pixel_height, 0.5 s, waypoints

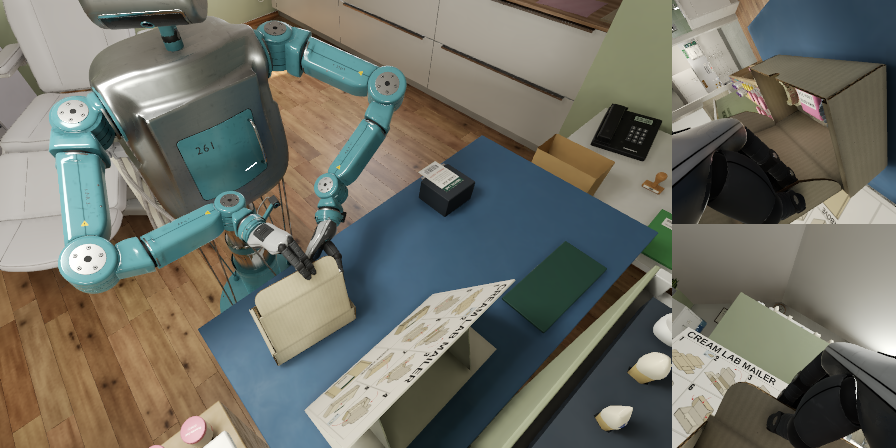R -95 667 424, 64 64 -42, 36 -74 -57, 0, tips 14 42 123, 18 55 125, 3 53 125. L -44 774 461, 50 35 -79, 86 -16 48, 0, tips 16 -37 124, 21 -50 125, 5 -48 125. Base. Camera 898, -5 77 63, 100 6 0

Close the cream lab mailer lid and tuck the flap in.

R307269218482500489500t503523489i502479490m502489494 L336279126500500500500t501471486i498519491m500507496 B500500500
